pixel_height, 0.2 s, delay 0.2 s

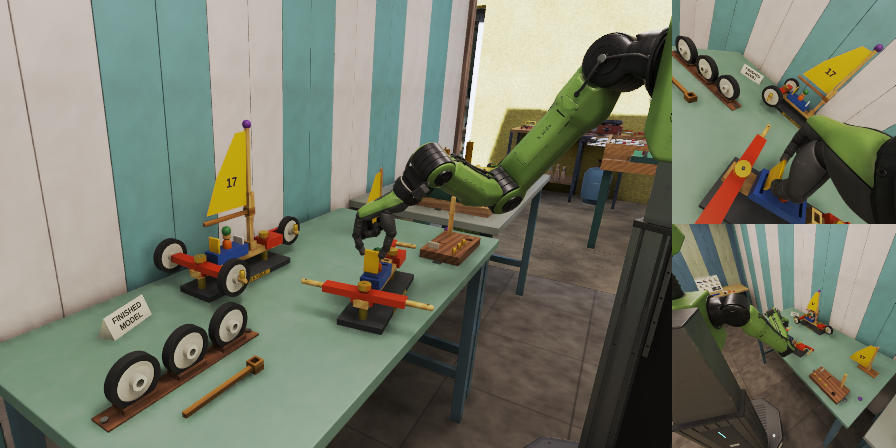R 87 339 875, -2 100 1, -92 -2 38, 15, tips 15 25 124, 15 66 125, 6 45 62, -10 43 55. Base. Camera 493, 1 31 95, 100 -3 0

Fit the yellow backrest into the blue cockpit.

R372254146500500499485t501519495i503482494r500499501 B500500500
